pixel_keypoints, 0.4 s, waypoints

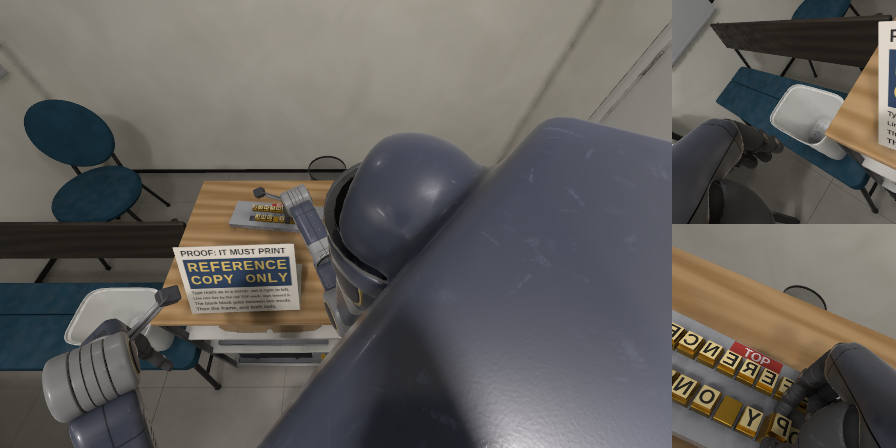R -159 -24 919, -27 61 75, 10 -75 65, 9, tips 16 29 124, 16 62 126, 7 44 67, -10 42 60, -21 40 54. L -353 230 502, 0 59 81, 88 38 -28, 96, tips 15 12 123, 21 -106 124, 4 -106 125, -13 -107 122, -28 -104 102. Base. Head -62 54. Camera 771, 0 -59 -81

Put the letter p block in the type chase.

R454454500450494508452487500t501506498i501495498m500500500r500499501l500500500 L263658500331709500288661500 B500500500 E501500
